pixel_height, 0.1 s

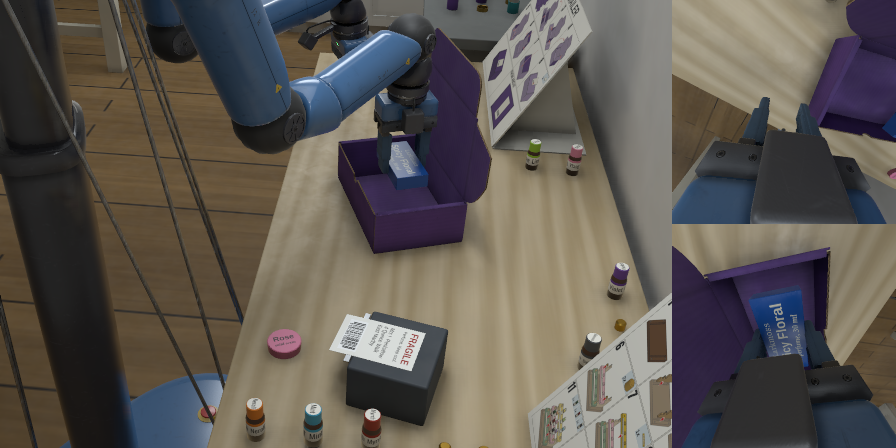R 128 726 1198, 0 100 0, -97 0 -25, 54. L 48 713 1428, 8 100 2, 30 0 -95, 41. Base. Camera 851, 1 58 81, 100 -2 0

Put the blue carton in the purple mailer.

R404167111500500500493 L352092138 B500500500
